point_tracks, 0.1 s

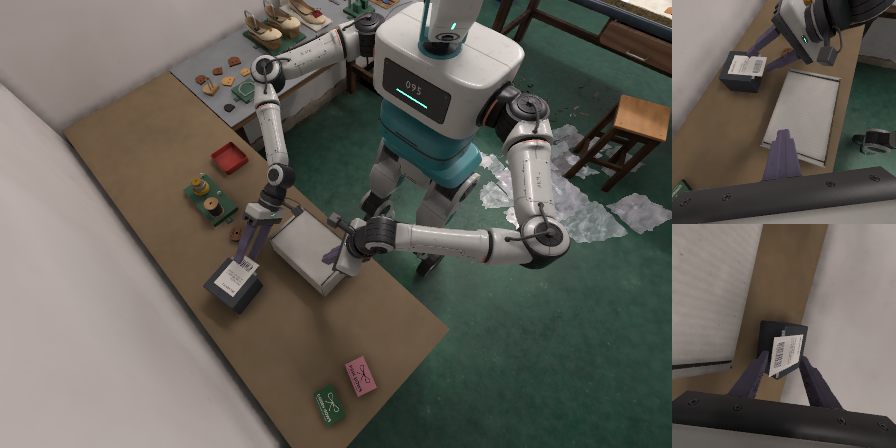R -262 95 974, -43 87 23, -38 6 -92, 58. L -22 94 895, -43 28 86, 32 -84 44, 0. Base. Camera 990, -5 -47 -88
0: (261.0, 219.7, 0.946)
1: (253.2, 253.7, 1.010)
2: (236.6, 257.7, 0.938)
10: (347.6, 248.5, 0.792)
11: (328.0, 254.9, 0.899)
12: (325.6, 261.5, 0.890)
base: (0.000, 0.000, 0.000)

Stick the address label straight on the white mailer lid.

0: (260.7, 221.1, 0.947)
1: (253.0, 255.1, 1.010)
2: (236.4, 259.1, 0.938)
10: (347.6, 248.5, 0.792)
11: (328.0, 254.8, 0.899)
12: (325.6, 261.5, 0.890)
